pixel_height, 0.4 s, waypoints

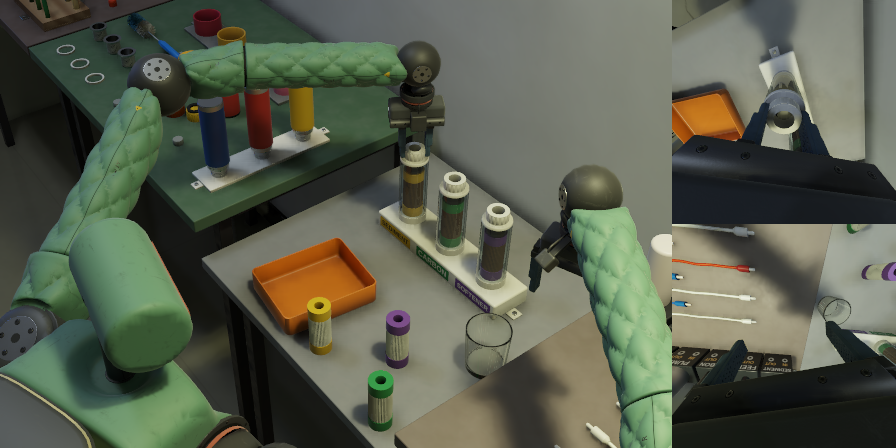R 346 1059 1054, 0 100 0, -81 0 58, 110. L 141 1167 1604, 0 100 0, 100 0 5, 40. Camera 1292, -1 65 76, 100 2 0

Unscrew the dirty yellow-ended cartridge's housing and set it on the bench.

R569297233500500500500 L414149126500395500490
